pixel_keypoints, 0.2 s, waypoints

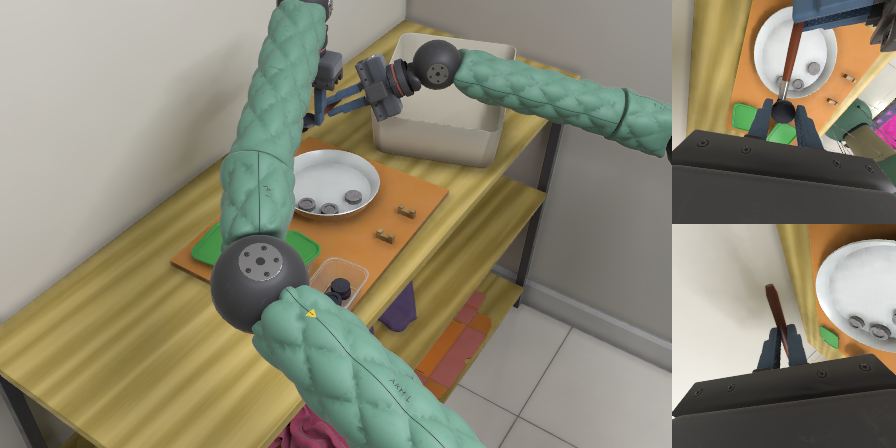R -7 -221 1434, -90 31 29, 39 88 28, 11. L -48 -190 1329, 0 74 68, 93 25 -27, 32. Camera 972, 0 -74 -67

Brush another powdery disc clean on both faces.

R558282505497309505501324503 L471245501484340501460332500
